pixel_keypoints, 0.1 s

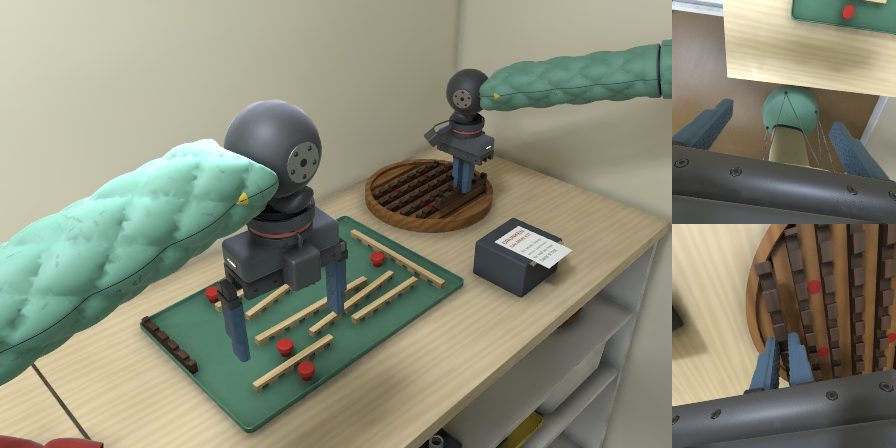R 268 -83 1393, 4 84 54, -67 -38 64, 11. L -50 107 708, 4 84 54, 81 -34 48, 110. Camera 769, -4 -84 -54

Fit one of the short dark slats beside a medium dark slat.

R630370508630448510623444505 L443508500502611500401685500
